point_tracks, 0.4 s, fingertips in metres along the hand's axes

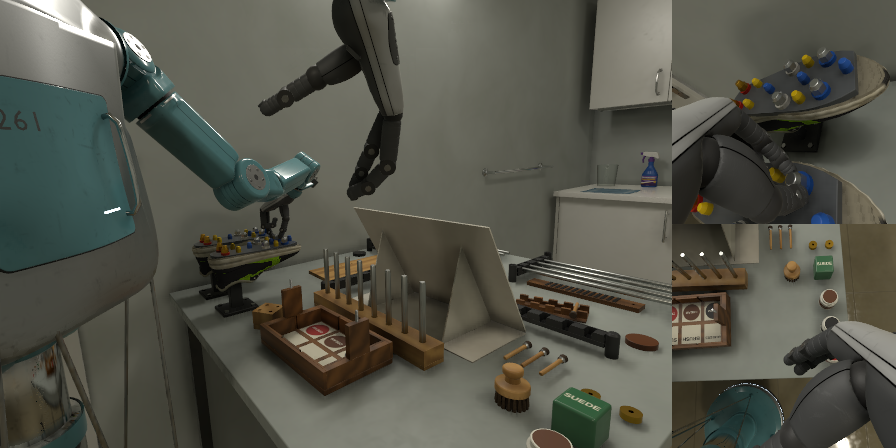R -20 -79 386, -66 61 44, 74 63 22, 96, tips 15 -12 123, 21 106 124, 4 106 125. L -178 32 1133, 4 98 18, 98 0 -21, 3, tips 15 -34 124, 16 -60 125, 6 -44 72. Base. Camera 416, -4 -98 -18
0: (402.1, 48.2, 0.333)
1: (270.6, 104.7, 0.373)
2: (357.0, 182.5, 0.399)
3 thumb: (0.015, -0.012, 0.123)
4 index: (0.021, 0.106, 0.124)
5 middle: (0.004, 0.106, 0.125)
10: (272.2, 193.4, 1.111)
11: (278.8, 233.6, 1.130)
12: (271.5, 233.6, 1.135)
13 thumb: (0.015, -0.034, 0.124)
14 index: (0.016, -0.060, 0.125)
15 middle: (0.006, -0.044, 0.072)
base: (0.000, 0.000, 0.000)

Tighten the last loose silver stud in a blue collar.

0: (402.4, 48.3, 0.333)
1: (270.8, 104.8, 0.373)
2: (357.2, 182.6, 0.399)
10: (272.2, 193.4, 1.112)
11: (277.2, 233.9, 1.127)
12: (273.2, 233.1, 1.141)
13 thumb: (0.017, -0.054, 0.117)
14 index: (0.019, -0.039, 0.117)
15 middle: (0.006, -0.044, 0.067)
